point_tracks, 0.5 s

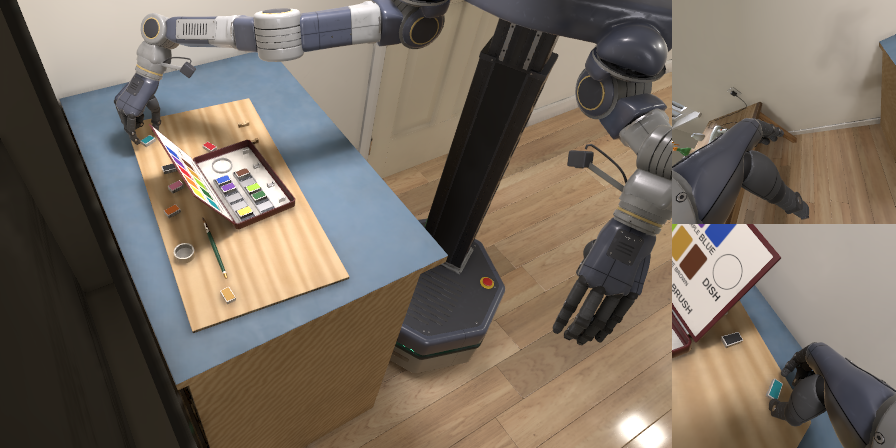R -450 -214 1231, -7 64 77, -58 60 -55, 23, tips 15 21 124, 15 74 126, 6 43 74, -10 40 66, -21 39 59. L 350 110 767, -8 64 77, 51 -63 58, 96, tips 15 12 123, 21 -106 124, 4 -106 125, -13 -107 122, -28 -104 102. Base. Camera 877, 8 -64 -76
0: (133.6, 90.1, 1.139)
1: (152.0, 127.9, 1.243)
2: (137.8, 137.1, 1.219)
3: (0.015, 0.021, 0.124)
4: (0.015, 0.074, 0.126)
5: (0.006, 0.043, 0.074)
6: (-0.010, 0.040, 0.066)
7: (-0.021, 0.039, 0.059)
10: (612.0, 248.6, 0.675)
11: (581.7, 270.5, 0.801)
12: (562.5, 327.0, 0.734)
13: (0.015, 0.012, 0.123)
14: (0.021, -0.106, 0.124)
15: (0.004, -0.106, 0.125)
16: (-0.013, -0.107, 0.122)
17: (-0.028, -0.104, 0.102)
base: (0.000, 0.000, 0.000)

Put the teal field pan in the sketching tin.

0: (135.0, 95.1, 1.149)
1: (151.0, 133.4, 1.250)
2: (140.6, 140.1, 1.232)
3: (0.015, 0.028, 0.124)
4: (0.015, 0.064, 0.126)
5: (0.006, 0.044, 0.074)
10: (612.1, 248.8, 0.675)
11: (581.8, 270.5, 0.801)
12: (562.5, 327.1, 0.734)
